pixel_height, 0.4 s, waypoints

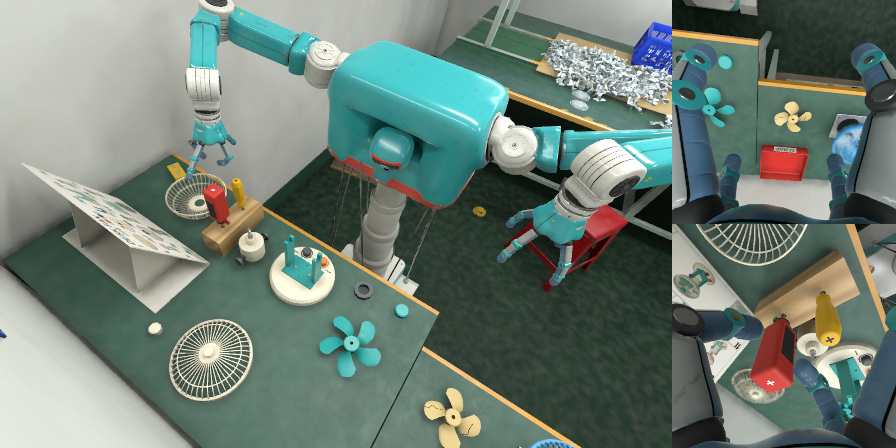R -284 651 718, -7 99 -11, 92 2 -39, 36, tips 0 -29 112, 96 0 108, 0 20 111, -96 0 108. L 429 533 386, 0 100 1, 95 0 30, 124, tips 0 69 123, 69 0 124, 0 -69 124, -69 0 124. Base. Camera 901, 6 78 63, 100 -8 0

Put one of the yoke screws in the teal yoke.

R197152228499490501488t500509499i500500499m500496500r500500500 L531249368500500500501t500499500i500500500m500500500r500500500 B500500500
